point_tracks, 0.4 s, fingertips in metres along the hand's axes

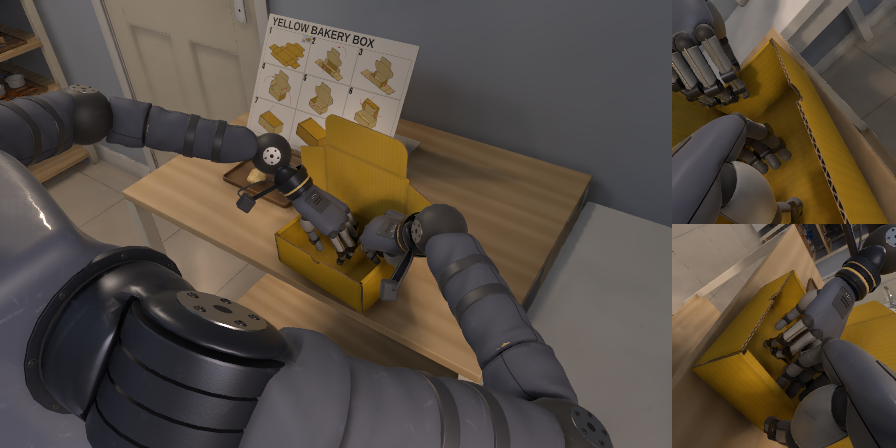R 91 67 906, 22 48 85, -78 -44 44, 28, tips 14 25 125, 21 69 125, 4 68 125, -12 69 121, -28 71 109. L -13 54 1004, 13 68 72, -81 -34 47, 38, tips 12 -22 124, 21 -75 125, 4 -74 125, -12 -75 121, -27 -78 109. Base. Camera 1500, -5 -75 -66
0: (377.0, 229.5, 0.803)
1: (398.6, 268.1, 0.895)
2: (375.9, 255.0, 0.916)
3 thumb: (0.014, 0.025, 0.125)
4 index: (0.021, 0.069, 0.125)
5 middle: (0.004, 0.068, 0.125)
6 ring: (-0.012, 0.069, 0.121)
7 little: (-0.028, 0.071, 0.109)
10: (318.7, 207.0, 0.918)
11: (316.1, 245.4, 1.017)
12: (340.3, 256.4, 0.990)
13 thumb: (0.012, -0.022, 0.124)
14 index: (0.021, -0.075, 0.125)
15 middle: (0.004, -0.074, 0.125)
16 ring: (-0.012, -0.075, 0.121)
17 little: (-0.027, -0.078, 0.109)
base: (0.000, 0.000, 0.000)

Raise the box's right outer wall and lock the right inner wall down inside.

0: (392.4, 208.9, 0.785)
1: (400.2, 264.4, 0.866)
2: (372.0, 246.5, 0.889)
3 thumb: (0.015, 0.020, 0.124)
4 index: (0.021, 0.074, 0.125)
5 middle: (0.004, 0.073, 0.125)
6 ring: (-0.012, 0.075, 0.121)
7 little: (-0.028, 0.076, 0.110)
10: (318.2, 212.3, 0.926)
11: (314.3, 249.5, 1.026)
12: (339.2, 261.2, 0.998)
13 thumb: (0.015, -0.021, 0.124)
14 index: (0.021, -0.076, 0.125)
16 ring: (-0.012, -0.076, 0.121)
